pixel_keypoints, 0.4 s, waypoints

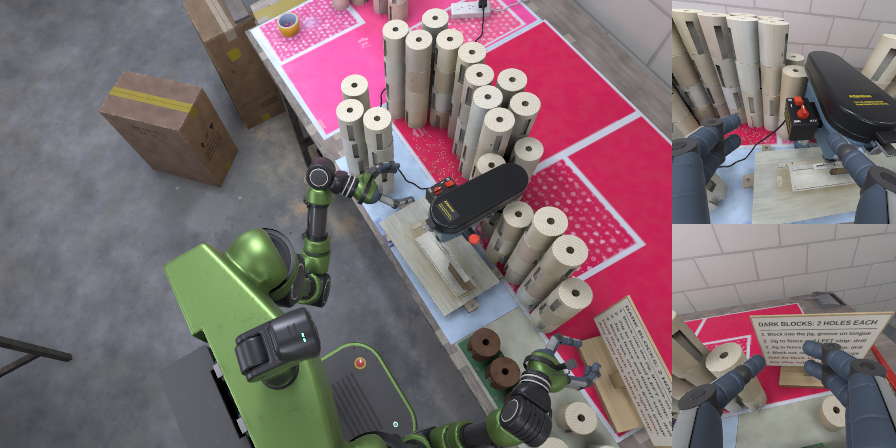R 549 294 1084, 90 -16 41, 34 84 -42, 40, tips 0 -29 145, 12 28 147, -12 28 147. L 184 -114 1380, 89 -16 42, 35 84 -42, 91, tips 0 55 145, 12 -53 147, -12 -53 146. Base. Camera 2319, -13 -40 -91

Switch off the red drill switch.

done
